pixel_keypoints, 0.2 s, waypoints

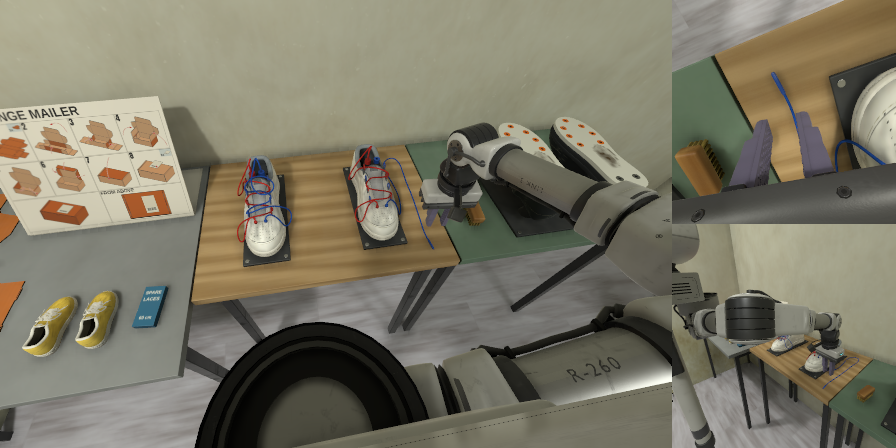R 240 -9 675, 2 57 82, -100 4 -1, 24. Base. Head -9 54. Camera 618, 0 -59 -80

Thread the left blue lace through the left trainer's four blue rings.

R612459547606507538589507538 B500500500
